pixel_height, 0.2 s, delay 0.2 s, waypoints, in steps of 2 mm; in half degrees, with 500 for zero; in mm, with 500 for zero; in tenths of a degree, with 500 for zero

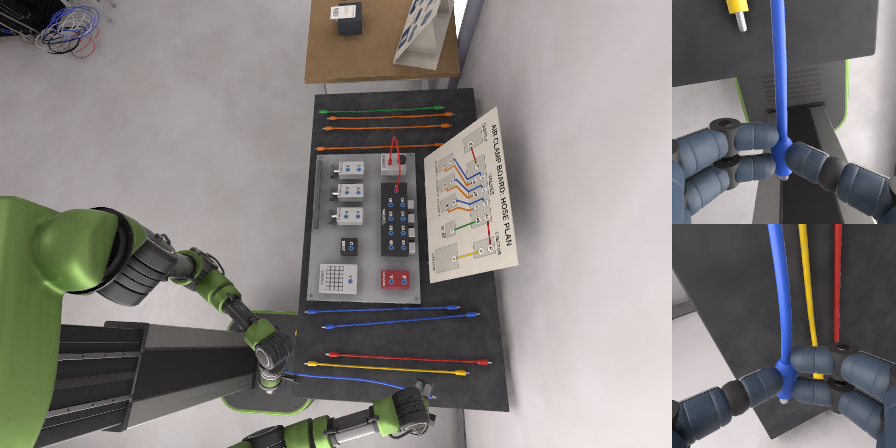R 136 1120 -138, 33 89 31, 13 -37 92, 4, tips 0 -9 128, 12 13 131, -12 12 132. L -309 1129 -77, -11 99 2, -29 -1 -96, 4, tips 0 9 128, 12 -12 131, -12 -12 132. Base. Camera 2014, -11 94 33, 99 11 0

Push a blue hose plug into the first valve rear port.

R436397488549521507496t500508495i500492495m500490494 L291355460490513466496t500489493i500510494m500512492 B500500500
